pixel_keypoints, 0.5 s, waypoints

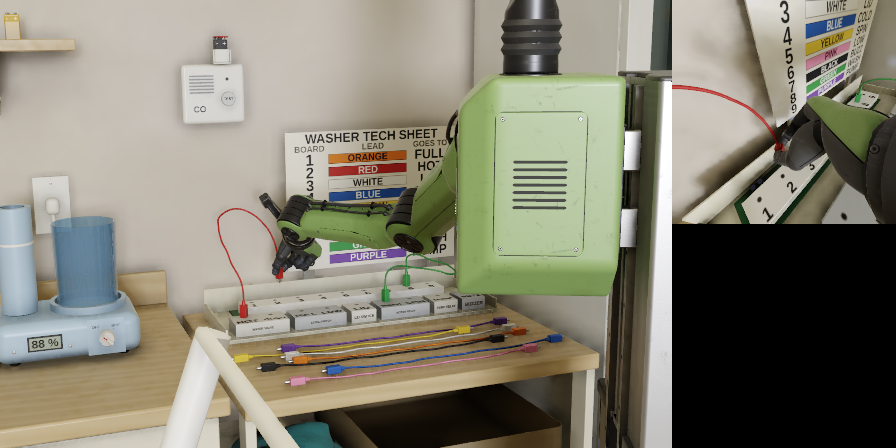R -113 92 1891, -50 68 54, 61 -16 77, 3, tips 15 32 124, 16 57 125, 7 44 67, -10 42 59. Base. Camera 542, -1 -98 -19

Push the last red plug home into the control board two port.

R474516501443574502448571500t500504499i500496499m500500499r500500500 B500500500
